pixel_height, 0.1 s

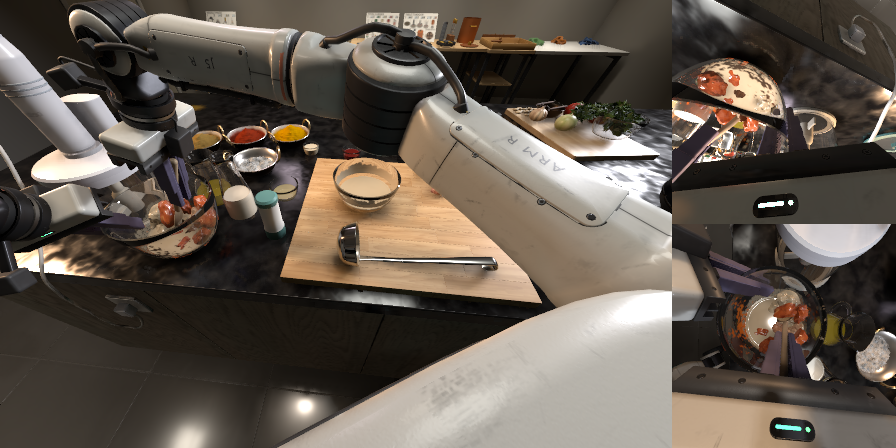R -310 288 344, -29 95 10, 19 -5 98, 11. L -423 340 312, -8 78 62, -90 22 -38, 11. Base. Head -22 47. Camera 403, 0 73 68, 100 0 0

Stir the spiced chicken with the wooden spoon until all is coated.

R176198112500501501491 L131227059500500498489 B500500500
